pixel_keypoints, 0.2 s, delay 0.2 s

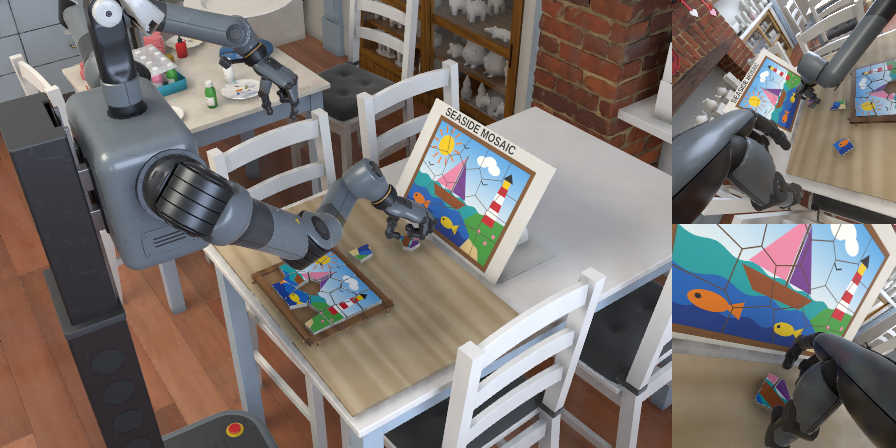R 183 34 1856, 7 80 60, 100 -4 -6, 31, tips 17 14 109, 27 79 110, 6 44 75, -13 41 66. L -135 -281 1886, 5 80 59, -96 -13 26, 30, tips 16 -15 124, 26 -78 125, 6 -44 75, -13 -40 66. Base. Camera 1903, -6 -80 -59

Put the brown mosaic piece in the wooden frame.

R573468506564528505582526505t500500500i500500500m500500499r500500500 L441263500t500500500i500500500m500500500r500500500 B500500500
